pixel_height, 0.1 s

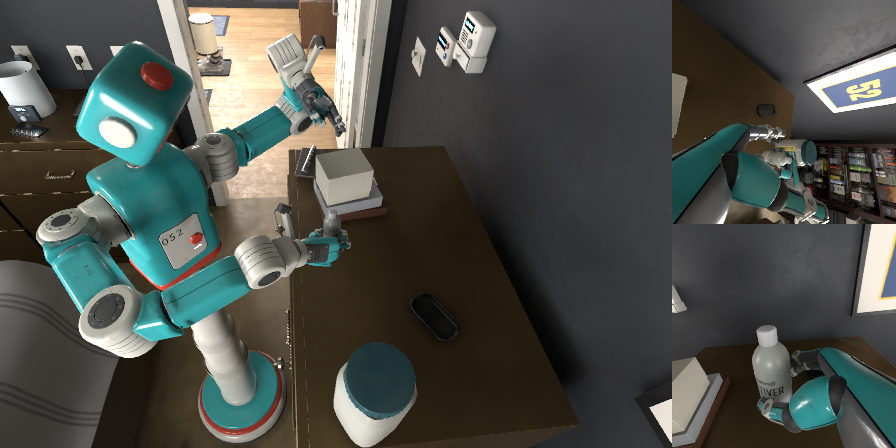R 15 497 413, 18 49 85, 98 0 -21, 24, tips 10 15 82, 16 48 83, 4 49 83, -7 29 37, -14 28 33. L -2 336 537, 9 -11 -99, -69 -72 2, 63, tips 10 8 81, 16 -69 82, 4 -70 83, -7 -26 44, -15 -25 40. Camera 691, 4 75 66, 100 -5 0

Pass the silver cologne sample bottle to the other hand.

R330232195500500500485t501517495i499491498m500493498r500500500l500500500 L328134336521514475500t500500500m500500500r500500500l500500500
